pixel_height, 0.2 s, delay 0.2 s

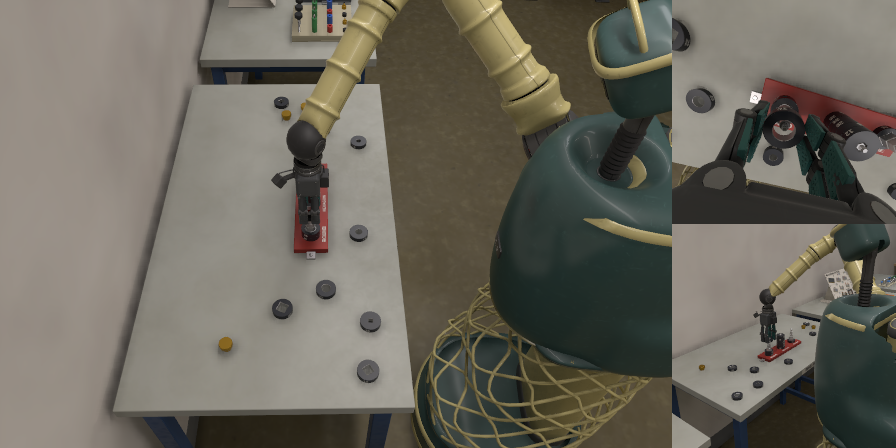R -60 1033 901, 0 100 0, -2 0 100, 48. Base. Camera 1153, 0 77 64, 100 -1 0

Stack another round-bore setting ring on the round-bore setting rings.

R309221072500500500490 B500500500
